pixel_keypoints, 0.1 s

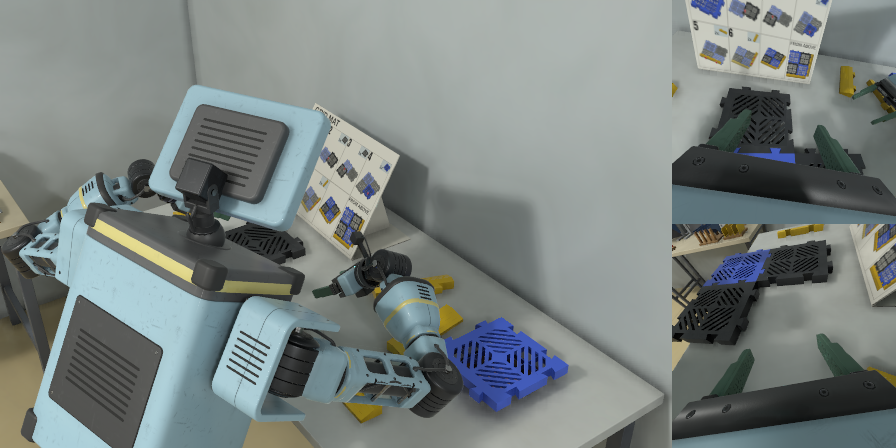R -10 141 1931, -62 23 75, 65 -40 65, 88. L -287 -43 2025, 77 30 56, 40 46 -79, 88. Base. Camera 1978, -3 -86 -51

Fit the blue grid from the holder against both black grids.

R538564498492603496519572498 L342449500
